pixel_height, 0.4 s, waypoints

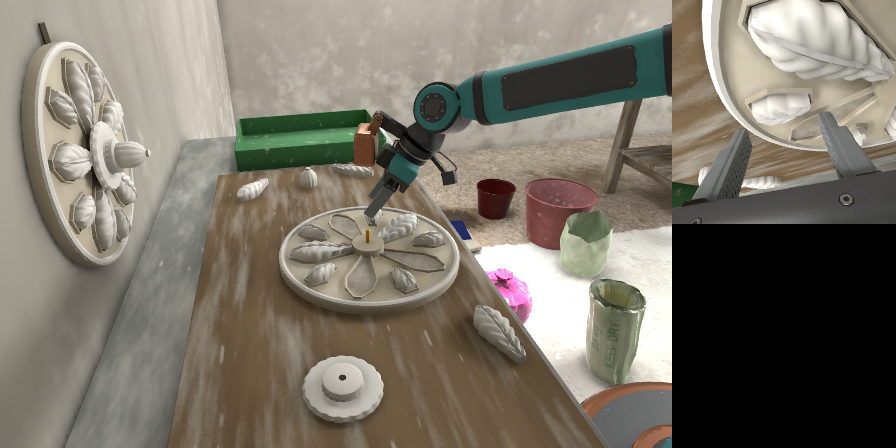R 59 425 812, -53 84 10, -18 1 -98, 61. Camera 488, -2 50 86, 100 4 0

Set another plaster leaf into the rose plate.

R366167097500510501500
